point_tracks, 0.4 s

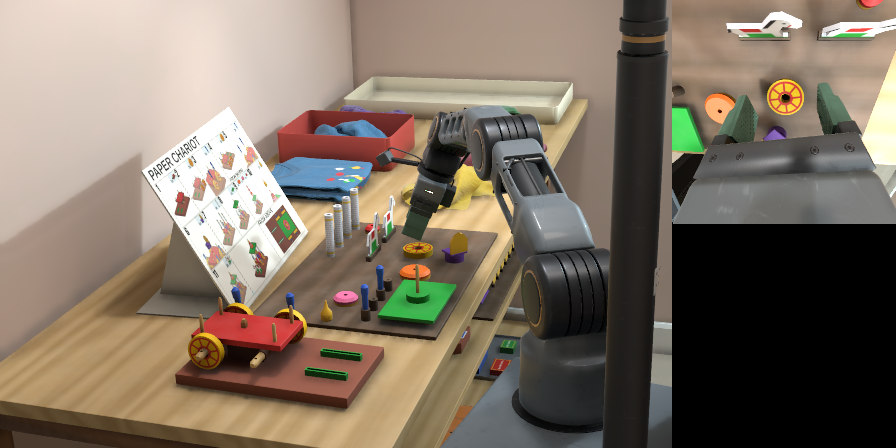R 151 -2 2124, -32 86 39, 16 -36 92, 74. Base. Camera 815, -5 -94 -35
0: (436.9, 166.2, 2.077)
1: (412.0, 231.1, 2.081)
2: (416.8, 213.4, 2.167)
base: (0.000, 0.000, 0.000)

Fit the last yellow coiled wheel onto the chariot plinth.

0: (436.6, 171.9, 2.079)
1: (411.6, 236.7, 2.083)
2: (416.8, 218.7, 2.170)
